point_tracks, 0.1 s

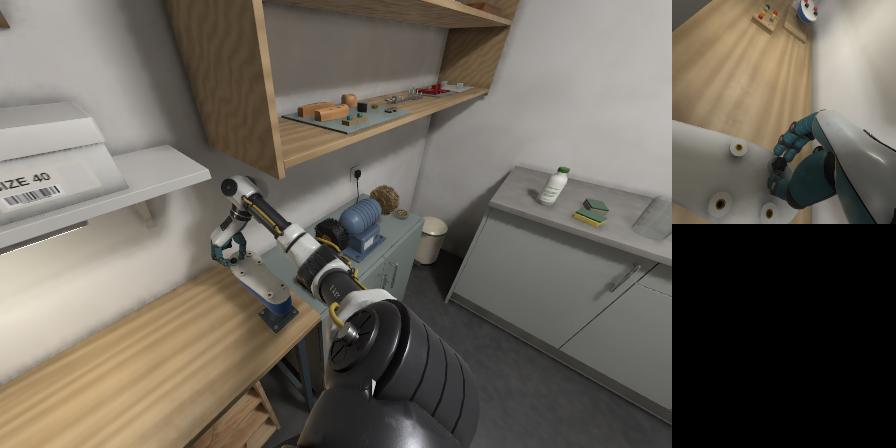R -308 105 713, 0 81 59, -82 34 -46, 23, tips 15 28 124, 24 66 125, 7 65 125, -10 40 66, -21 39 59. Base. Camera 1535, 0 -80 -60
0: (221.7, 226.2, 0.641)
1: (240.2, 255.0, 0.723)
2: (225.8, 260.9, 0.703)
3: (0.015, 0.028, 0.124)
4: (0.024, 0.066, 0.125)
5: (0.007, 0.065, 0.125)
6: (-0.010, 0.040, 0.066)
7: (-0.021, 0.039, 0.059)
base: (0.000, 0.000, 0.000)

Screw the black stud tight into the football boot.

0: (220.1, 226.2, 0.639)
1: (238.4, 254.4, 0.722)
2: (225.0, 261.8, 0.697)
5: (0.007, 0.066, 0.125)
6: (-0.010, 0.041, 0.066)
